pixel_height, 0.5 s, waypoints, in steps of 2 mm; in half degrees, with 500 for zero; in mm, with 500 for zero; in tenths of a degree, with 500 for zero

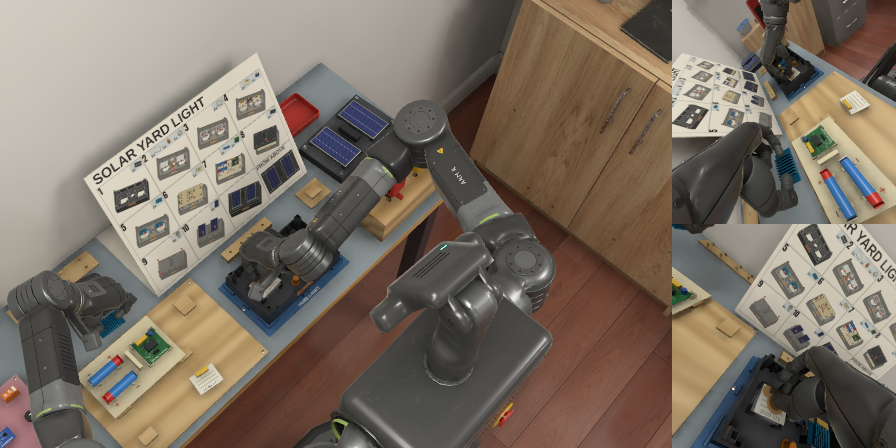R -54 1477 742, 0 100 -1, -73 1 69, 4, tips 14 36 125, 25 54 126, 7 56 125, -10 40 61, -21 40 55. L -315 1421 606, -8 99 -8, -68 -12 -72, 15, tips 16 -26 107, 18 -66 108, 6 -45 63, -10 -43 56, -22 -41 51. Base. Camera 2347, 6 86 50, 100 -6 0

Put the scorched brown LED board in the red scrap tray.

R274233465500495500496t501510497i499495498m499496498r500501498l500500498 L108323463500500500485t501495497i501508497m500500500r501500500l501501501 B500500500
